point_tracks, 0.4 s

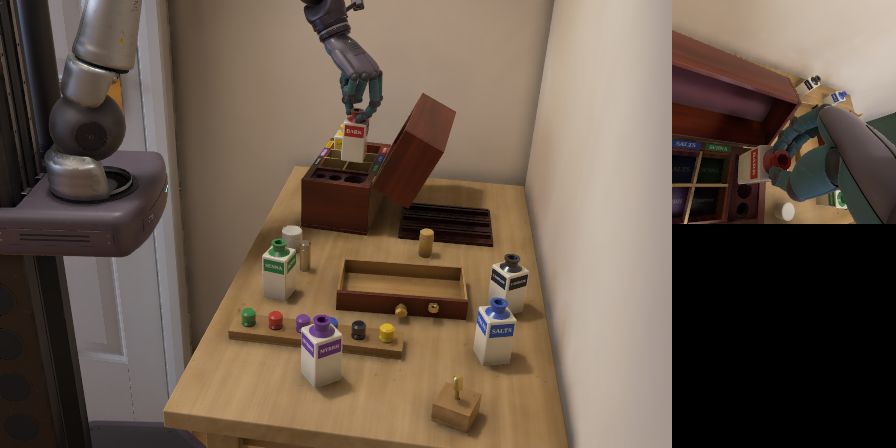R 38 -209 1374, -11 87 49, 79 37 -49, 14, tips 16 34 124, 23 64 125, 6 62 126, -10 42 56, -22 42 51. Base. Camera 667, 3 -89 -45
0: (363.8, 45.7, 1.315)
1: (348.1, 106.8, 1.382)
2: (363.1, 112.4, 1.366)
3: (0.016, 0.034, 0.124)
4: (0.023, 0.064, 0.125)
5: (0.006, 0.062, 0.126)
6: (-0.010, 0.042, 0.056)
7: (-0.022, 0.042, 0.051)
base: (0.000, 0.000, 0.000)

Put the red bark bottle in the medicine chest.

0: (373.1, 25.8, 1.403)
1: (362.6, 85.8, 1.465)
2: (370.7, 88.5, 1.454)
3: (0.015, 0.049, 0.119)
4: (0.023, 0.059, 0.124)
5: (0.006, 0.052, 0.121)
6: (-0.010, 0.043, 0.055)
7: (-0.021, 0.042, 0.051)
